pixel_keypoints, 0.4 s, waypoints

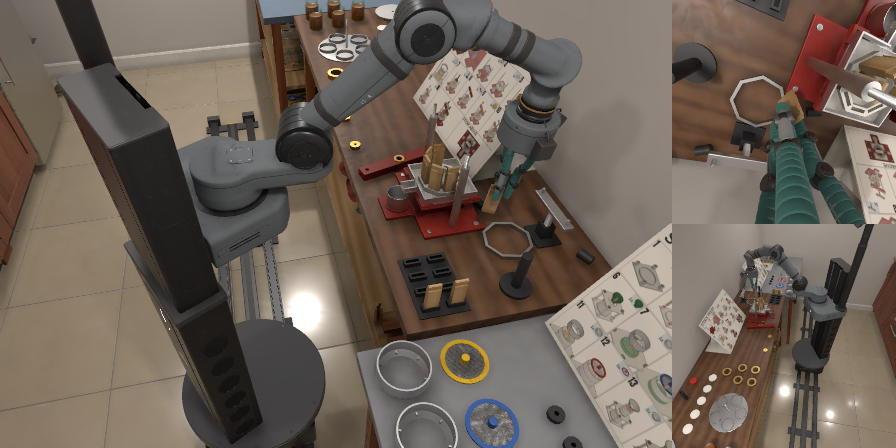R 350 -69 1034, -5 67 74, -96 -23 14, 14. Base. Camera 1648, -1 -69 -72

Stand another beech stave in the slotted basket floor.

R665332555652401551643396551 B500500500
